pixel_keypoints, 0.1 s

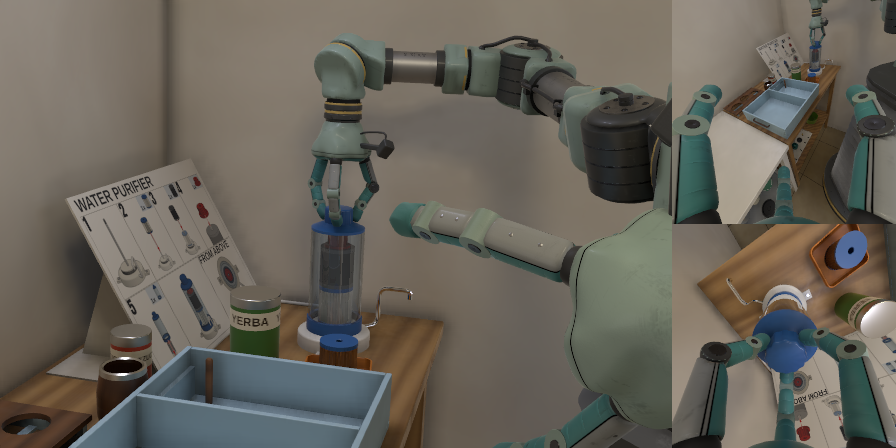R 5 -17 1320, -4 97 22, -95 3 -30, 39, tips 0 -26 147, 28 12 147, -21 16 146. L 103 47 456, -38 6 92, 84 -40 37, 142, tips 0 82 147, 71 -41 147, -71 -41 147. Base. Camera 498, 4 -97 -22

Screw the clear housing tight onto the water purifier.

R504372500514482498489482502t501516493i476495490m513485492 L847639502784535502564723502 B500500500
